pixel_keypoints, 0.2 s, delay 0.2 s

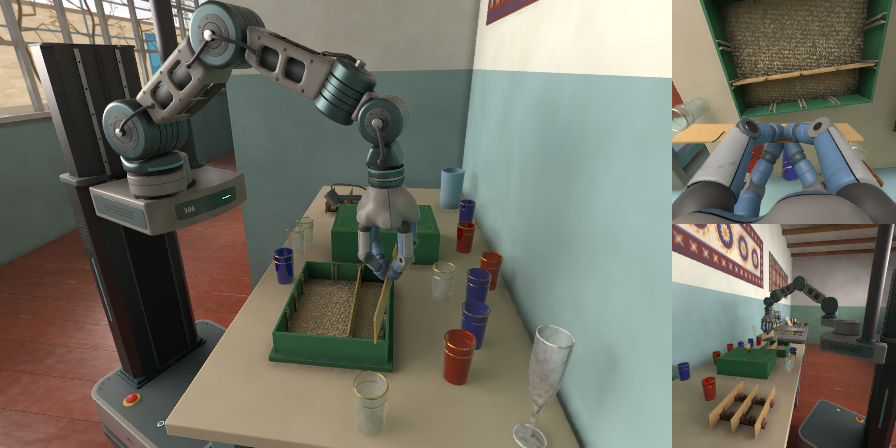R 96 81 671, 8 93 37, 88 -24 42, 4, tips 0 -11 157, 12 0 157, 0 11 157, -12 0 157. Base. Camera 481, -2 -92 -39

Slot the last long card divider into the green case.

R507457570505546573512541571t500512493i484500491m500482489r518500489 B500500500
